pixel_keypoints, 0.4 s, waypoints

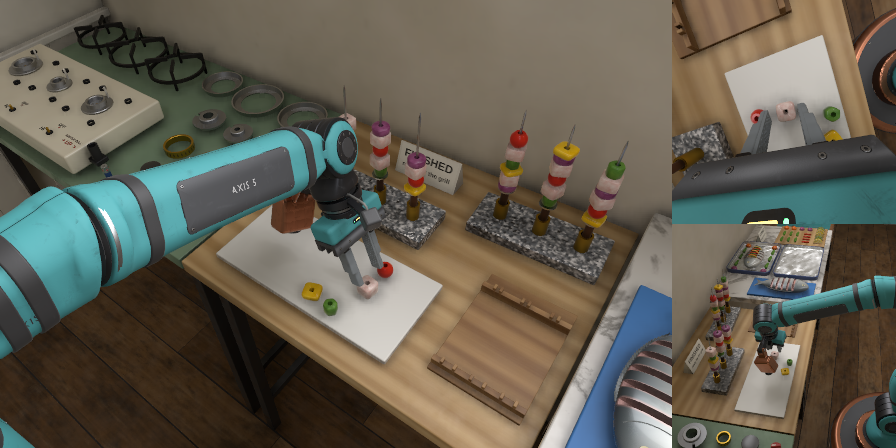R 49 74 843, 31 81 50, -69 55 -47, 38. Camera 737, -6 -68 -73

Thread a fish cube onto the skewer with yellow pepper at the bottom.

R510497533541572526518598532
